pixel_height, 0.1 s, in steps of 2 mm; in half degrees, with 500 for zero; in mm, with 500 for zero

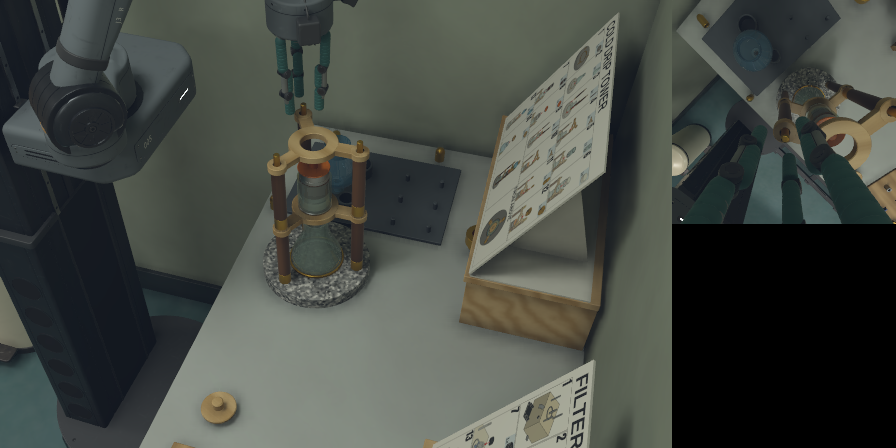R -53 765 1032, 0 100 0, 96 0 -27, 39. Camera 1852, 0 72 70, 100 0 0

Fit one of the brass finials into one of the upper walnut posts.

R296082555500495500500
